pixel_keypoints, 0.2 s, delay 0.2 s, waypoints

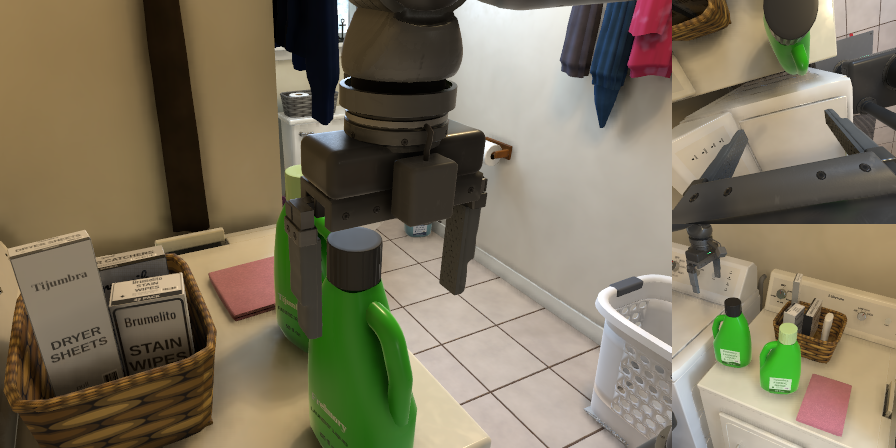R 37 51 364, 0 90 44, 90 -19 40, 110. Camera 1410, 0 -90 -44

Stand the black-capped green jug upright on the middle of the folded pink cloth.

R560343546485589581596546543
